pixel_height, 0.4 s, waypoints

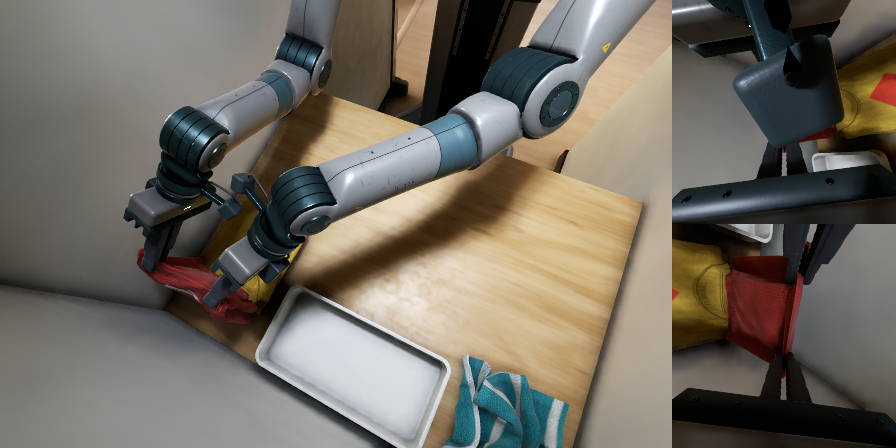R -391 564 141, -58 66 -48, -31 -73 -61, 8. L -270 564 78, -70 61 -37, 31 72 61, 7. Camera 812, -12 94 33, 99 12 0

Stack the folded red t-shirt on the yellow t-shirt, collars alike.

R217222137495497500499 L271249136496498500499
